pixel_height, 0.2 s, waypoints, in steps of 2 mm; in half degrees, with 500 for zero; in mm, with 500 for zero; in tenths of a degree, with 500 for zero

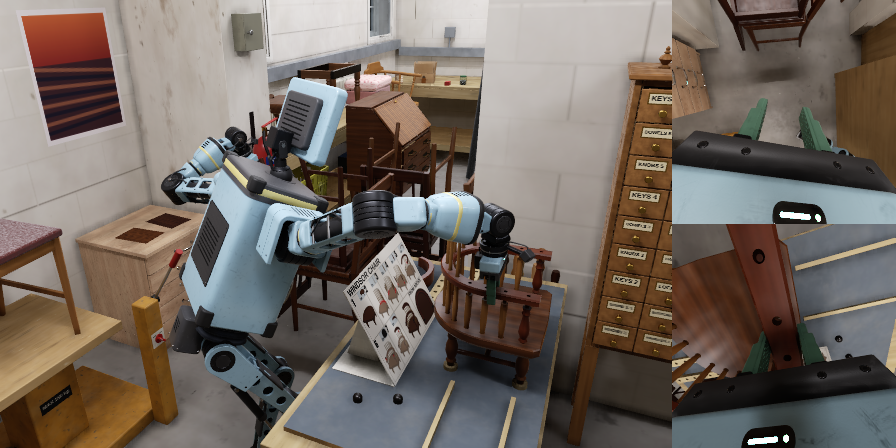R 383 706 1177, 7 100 -2, -44 2 -90, 37. L -360 690 2139, 25 94 25, 71 0 -70, 46. Base. Camera 1755, -1 39 92, 100 2 0

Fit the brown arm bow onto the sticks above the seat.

R492296523501500500490 L254178533500500500500 B500500500
